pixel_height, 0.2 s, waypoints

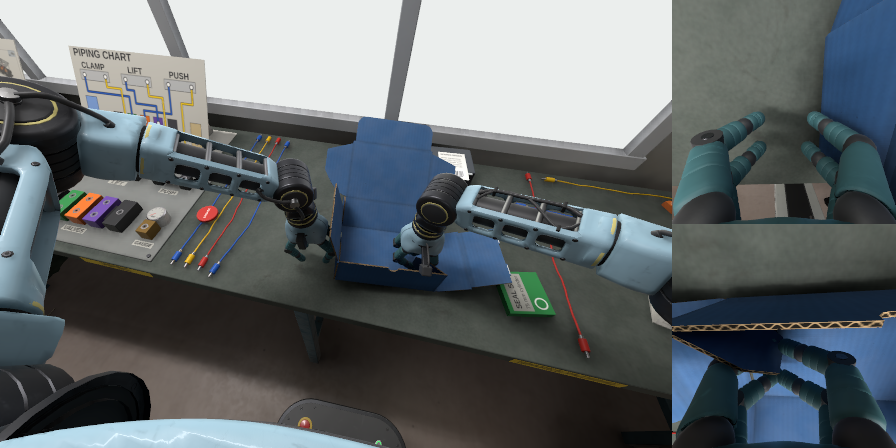R 175 546 328, -1 100 9, -99 -2 13, 0, tips 17 -14 131, 19 2 124, -19 0 122, -19 -9 128. L -48 533 342, 11 99 5, 98 -10 -14, 43, tips 19 32 132, 19 -28 131, -19 -28 131, -19 28 131. Base. Head 11 52. Camera 579, 0 78 62, 100 0 0

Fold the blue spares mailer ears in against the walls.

R407257029501502502500t502520492i500494497m500493496r500516490 L308249047501503504464t500480493i500523492m500524492r500477492 B500500500
